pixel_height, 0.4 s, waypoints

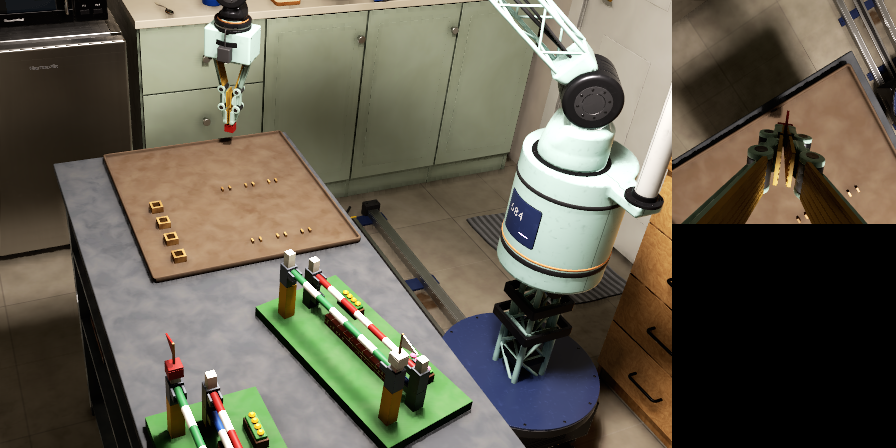R -185 1018 1900, -1 100 0, 96 1 -26, 2. Base. Camera 1122, 5 58 82, 100 -9 0

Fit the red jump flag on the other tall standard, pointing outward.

R239123151500481499498 B500500500
